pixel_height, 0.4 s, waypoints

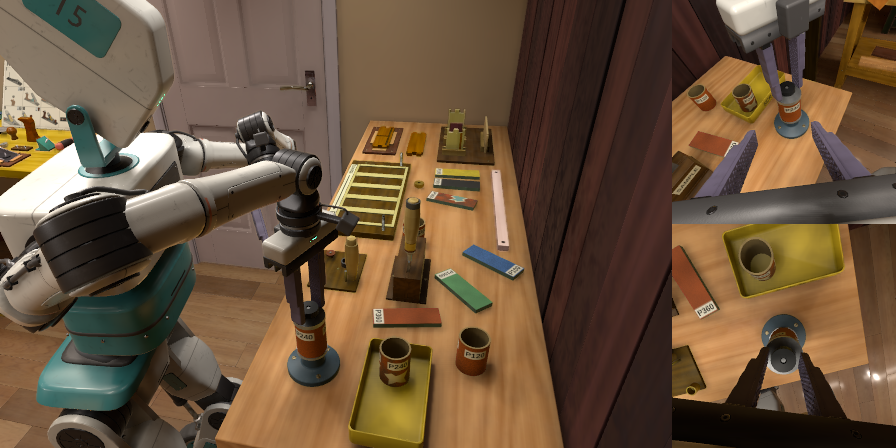R -70 560 624, 0 100 0, -60 0 -80, 42. L -105 520 750, 28 67 -69, -93 0 -37, 76. Base. Camera 705, -2 53 85, 100 4 0

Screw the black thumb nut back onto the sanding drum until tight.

R307306146500404500500 L291247186501499500500 B500500500
